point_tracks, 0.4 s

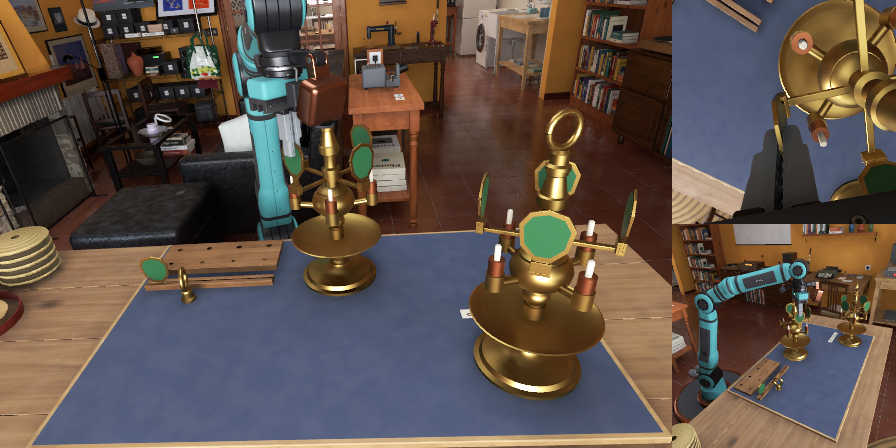R -75 -129 753, 7 88 47, 73 -37 58, 2. Base. Camera 1405, -8 -88 -47
0: (281.9, 73.9, 0.696)
1: (285.9, 148.9, 0.746)
2: (296.2, 145.4, 0.759)
base: (0.000, 0.000, 0.000)

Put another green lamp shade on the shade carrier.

0: (282.1, 78.9, 0.699)
1: (286.5, 153.1, 0.750)
2: (295.8, 149.9, 0.761)
